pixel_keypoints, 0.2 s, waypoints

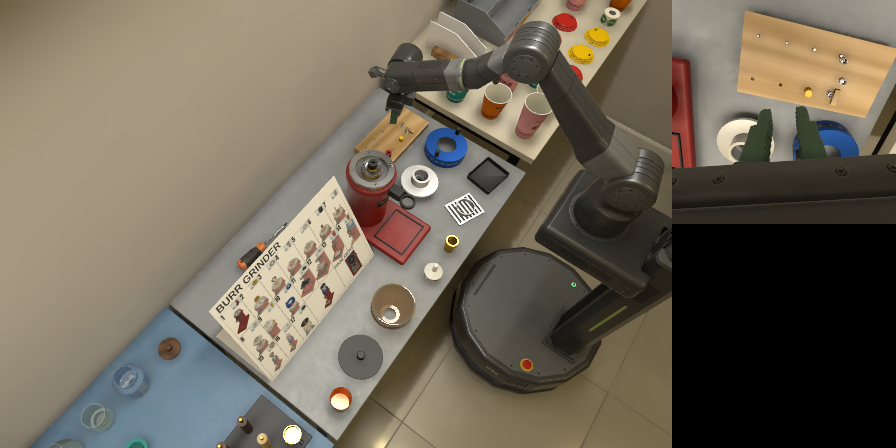R 181 -330 1627, -3 48 88, 36 -81 46, 22. Base. Camera 1450, 3 -47 -88

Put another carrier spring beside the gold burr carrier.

R563293539557340537559326537 B500500500
